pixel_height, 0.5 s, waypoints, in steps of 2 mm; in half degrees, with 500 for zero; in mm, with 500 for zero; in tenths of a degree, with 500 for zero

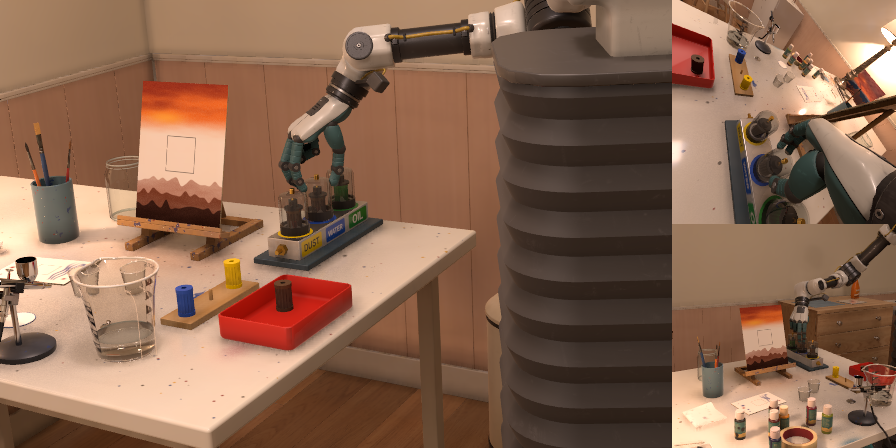R -63 497 1775, 0 100 1, -96 0 -30, 39, tips 15 20 124, 25 74 126, 7 74 125, -9 40 57, -21 40 52. Base. Camera 1338, -2 31 95, 100 6 0

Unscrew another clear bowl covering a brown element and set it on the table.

R316179421499409499486t501519496i498488497m500489497r499503498l500501499 B500500500
